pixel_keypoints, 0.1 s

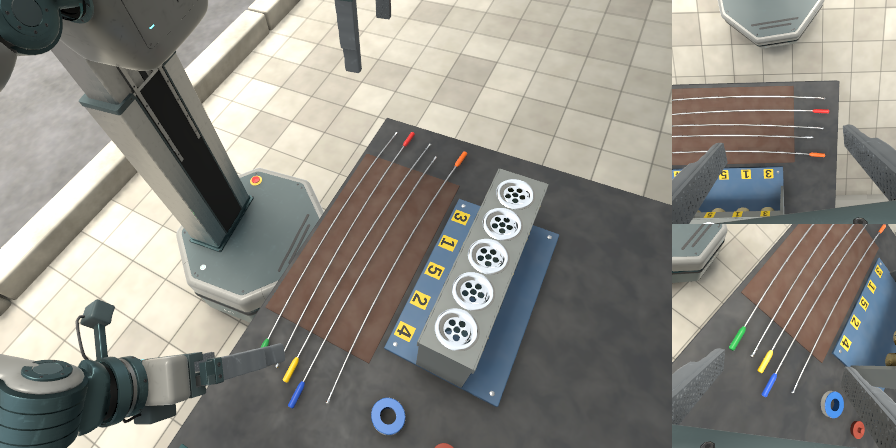R -140 194 615, 53 8 84, 83 -24 -50, 128. L 53 -301 679, 12 52 84, 38 -81 45, 128. Camera 755, -12 -52 -84

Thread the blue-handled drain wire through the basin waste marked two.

R388692619417649597484668587 L527120501547179500515263500
